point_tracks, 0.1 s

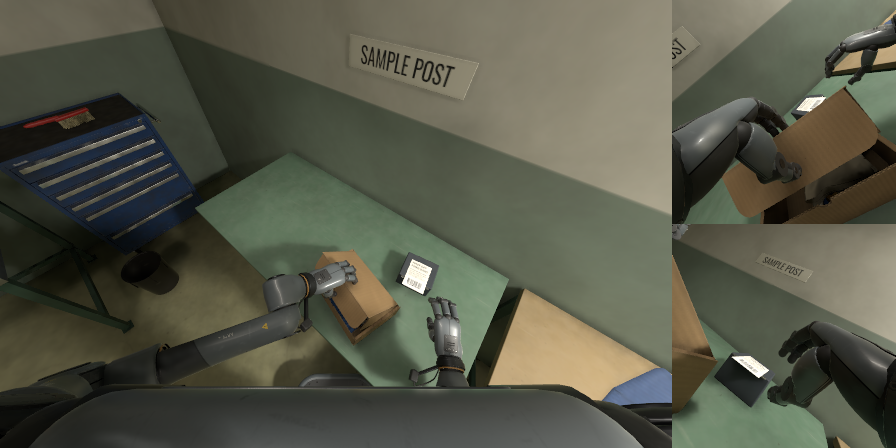R 296 269 689, 11 -19 98, 13 -97 -20, 50, tips 17 14 124, 27 80 125, 6 80 125, -16 80 121. L 20 190 682, 31 43 85, -79 61 -2, 54, tips 18 -12 124, 27 -82 125, 6 -83 125, -16 -83 121. Base. Head 0 52. Camera 836, 0 -62 -79
0: (445.6, 337.4, 0.572)
1: (428.8, 320.6, 0.696)
2: (433.7, 300.3, 0.682)
3: (0.017, 0.014, 0.124)
4: (0.027, 0.080, 0.125)
5: (0.006, 0.080, 0.125)
6: (-0.016, 0.080, 0.121)
10: (328.6, 276.2, 0.580)
11: (332.1, 292.8, 0.681)
12: (351.3, 277.7, 0.683)
13: (0.018, -0.012, 0.124)
14: (0.027, -0.082, 0.125)
15: (0.006, -0.083, 0.125)
16: (-0.016, -0.083, 0.121)
base: (0.000, 0.000, 0.000)
head: (0.001, 0.909)

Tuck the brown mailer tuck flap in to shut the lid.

0: (445.7, 337.3, 0.572)
1: (428.9, 320.6, 0.696)
2: (433.8, 300.3, 0.682)
3: (0.017, 0.014, 0.123)
4: (0.027, 0.080, 0.124)
5: (0.006, 0.081, 0.124)
10: (328.4, 277.0, 0.582)
11: (333.3, 292.3, 0.684)
12: (351.3, 277.8, 0.684)
13: (0.017, -0.015, 0.124)
14: (0.027, -0.080, 0.125)
15: (0.006, -0.082, 0.125)
16: (-0.015, -0.079, 0.121)
